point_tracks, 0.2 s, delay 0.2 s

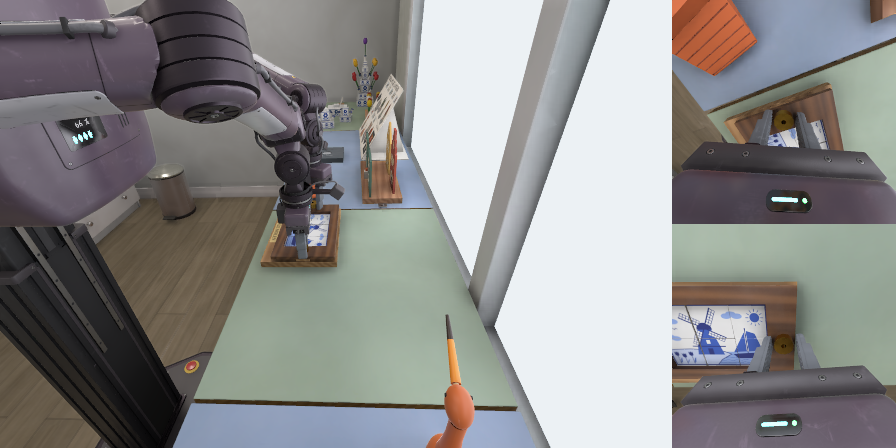R -76 55 726, 4 84 54, 3 54 -84, 34. L -66 -60 903, 4 84 54, 88 23 -42, 34. Base. Camera 482, -4 -84 -54
0: (296.5, 201.2, 0.661)
1: (302.7, 239.7, 0.749)
2: (301.4, 253.8, 0.703)
10: (308.6, 163.0, 0.838)
11: (320.1, 204.1, 0.891)
12: (304.3, 200.4, 0.914)
base: (0.000, 0.000, 0.000)

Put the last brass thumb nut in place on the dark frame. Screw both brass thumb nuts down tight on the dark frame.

0: (296.3, 201.0, 0.661)
1: (293.5, 242.4, 0.740)
2: (310.5, 250.5, 0.711)
10: (308.2, 162.8, 0.839)
11: (320.7, 200.1, 0.911)
12: (303.0, 204.0, 0.896)
